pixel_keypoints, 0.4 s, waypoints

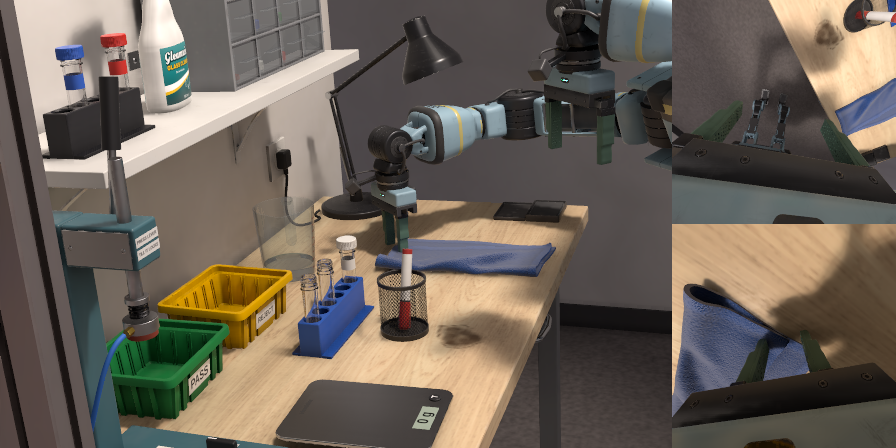R 125 37 2014, 8 95 31, -42 -25 87, 45. L 367 -115 1474, 8 95 32, -40 -26 88, 110. Camera 702, -8 -95 -32

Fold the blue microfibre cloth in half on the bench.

R556445497566532501556523493 L740268500
